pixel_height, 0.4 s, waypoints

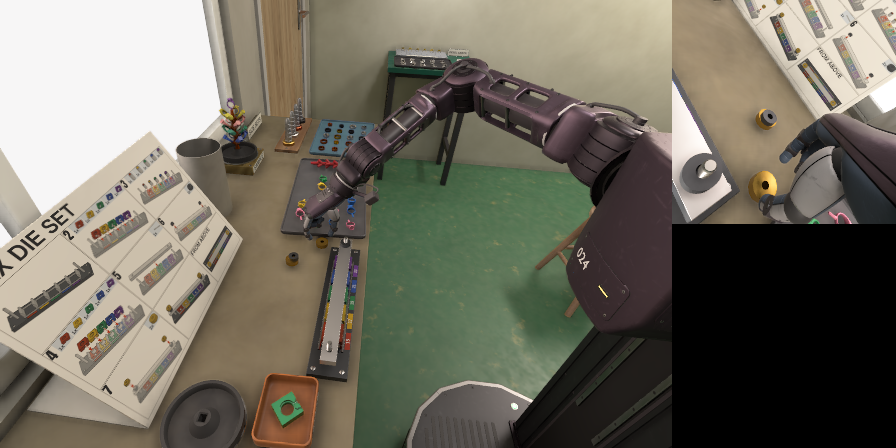R -19 529 616, 0 100 0, -96 0 -26, 22, tips 12 15 104, 13 64 105, 6 36 62, -8 34 56, -18 33 50. Camera 568, 2 63 78, 100 -3 0

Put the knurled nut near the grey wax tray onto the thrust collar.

R321237025500500500501t500500500i500500500m500500500l499500500
